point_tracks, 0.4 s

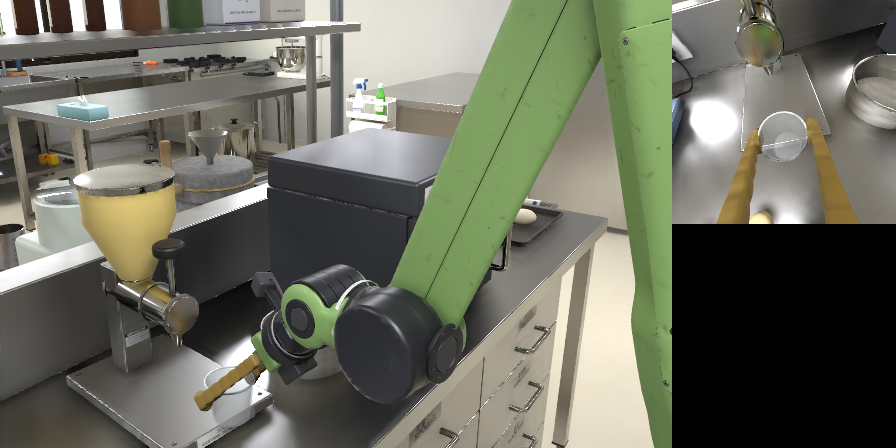R -144 218 875, -53 51 68, 66 -25 70, 64. Camera 577, 0 -94 -33
0: (269.2, 351.8, 0.793)
1: (203.0, 399.0, 0.845)
2: (251.9, 372.0, 0.904)

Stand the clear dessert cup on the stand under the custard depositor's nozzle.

0: (242.9, 339.3, 0.821)
1: (180.9, 385.5, 0.874)
2: (228.8, 360.6, 0.932)
